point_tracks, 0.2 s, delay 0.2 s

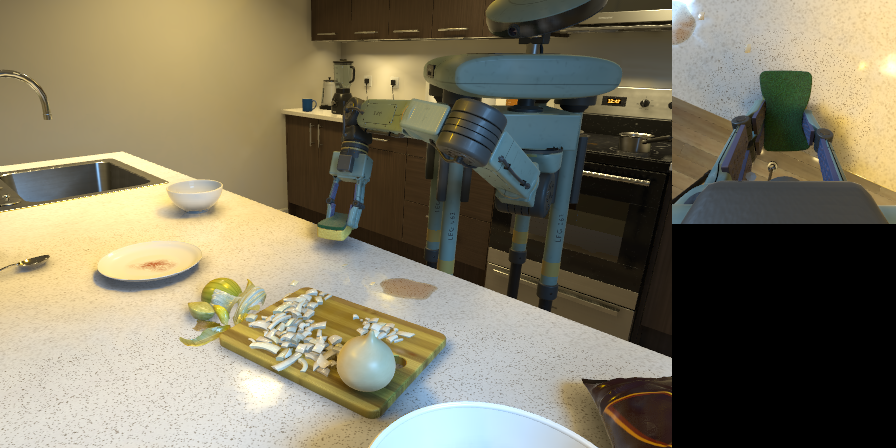R 13 -14 1114, -19 98 -10, -91 -14 39, 45. Camera 411, 1 -94 -33
0: (350.4, 166.0, 1.126)
1: (353.7, 218.6, 1.102)
2: (327.8, 214.8, 1.127)

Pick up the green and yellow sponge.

0: (375.4, 166.1, 1.054)
1: (377.4, 222.3, 1.030)
2: (350.6, 217.8, 1.057)
